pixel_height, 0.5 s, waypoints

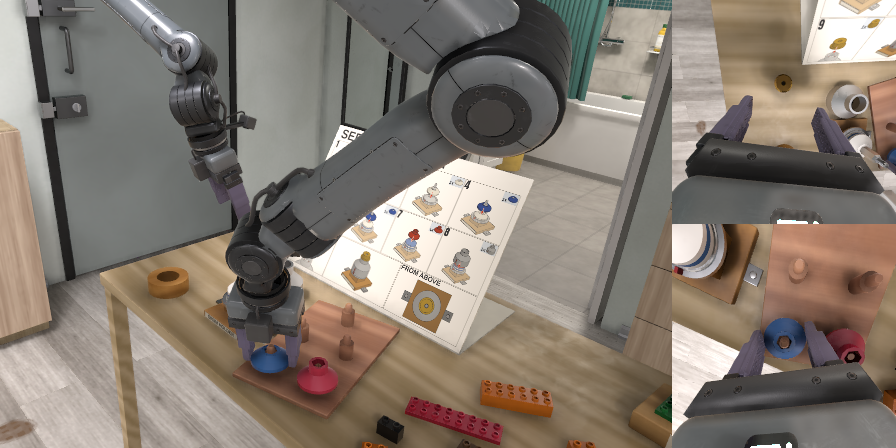R -64 501 669, 5 96 29, 99 0 -16, 57. L -173 405 992, 27 94 18, 55 0 -84, 84. Base. Camera 537, 2 40 92, 100 -6 0

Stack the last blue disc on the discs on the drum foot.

R264297106500478500493 L232203132 B500500500
